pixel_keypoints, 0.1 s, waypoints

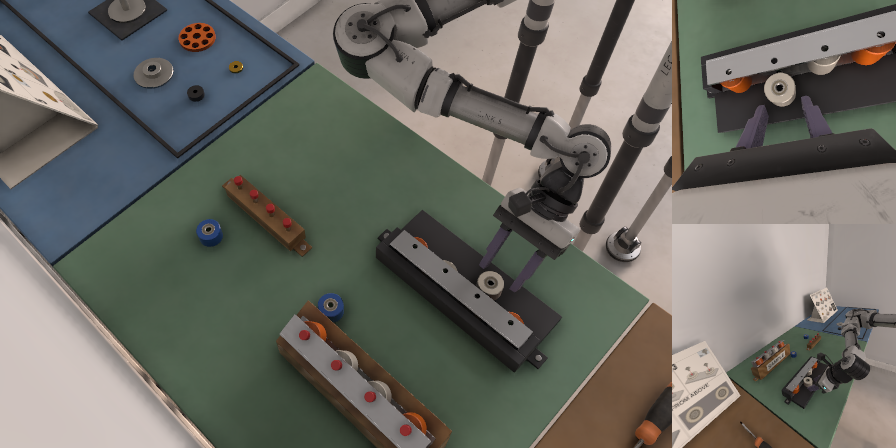R 258 74 1050, -41 79 46, -72 -59 37, 48. Base. Camera 986, -4 -51 -86

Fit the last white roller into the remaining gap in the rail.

R708476501684590500647547501 B500500500
